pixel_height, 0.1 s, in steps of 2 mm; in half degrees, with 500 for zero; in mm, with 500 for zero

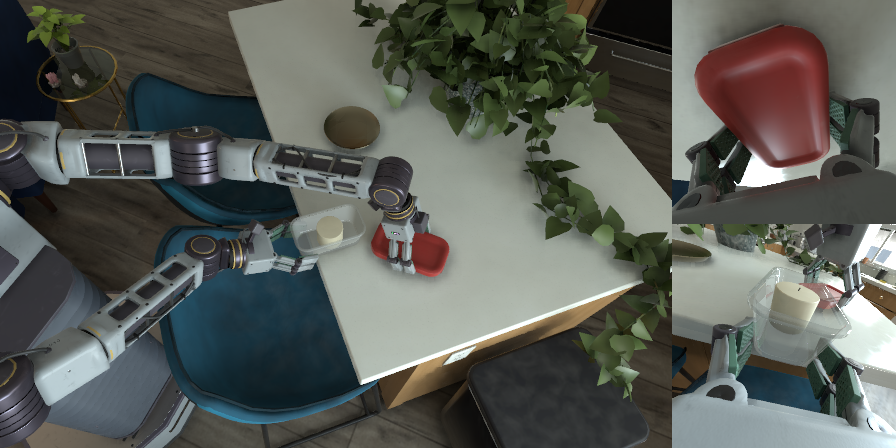R -64 956 489, 89 34 30, 32 0 -95, 76. L 182 945 477, 30 94 -13, 40 0 92, 97. Camera 1876, 1 87 50, 100 -1 0

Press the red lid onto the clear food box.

R303244460500500500488 L410247466500500500490
